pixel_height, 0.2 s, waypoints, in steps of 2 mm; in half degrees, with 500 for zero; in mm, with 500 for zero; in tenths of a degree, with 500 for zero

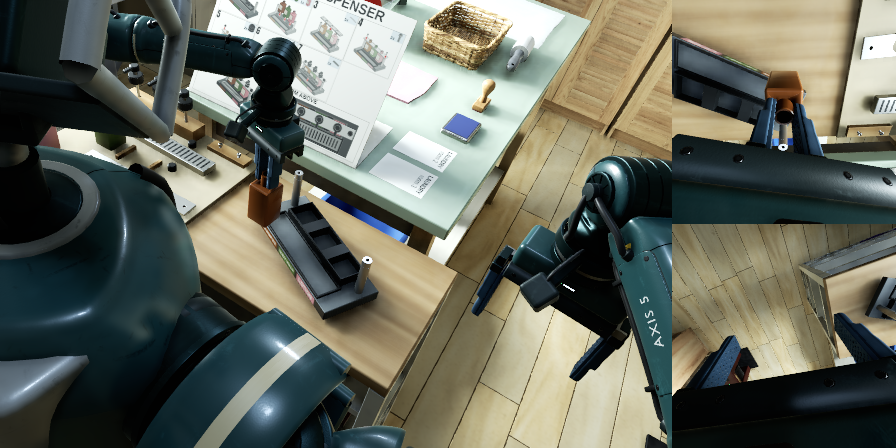R 292 456 338, 0 100 0, -79 0 61, 110. L -22 586 708, 1 100 0, -67 0 74, 20. Base. Camera 1536, 11 69 72, 99 -16 0

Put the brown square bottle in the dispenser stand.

R528333540500499499500 L296171480500427499480 B500499500
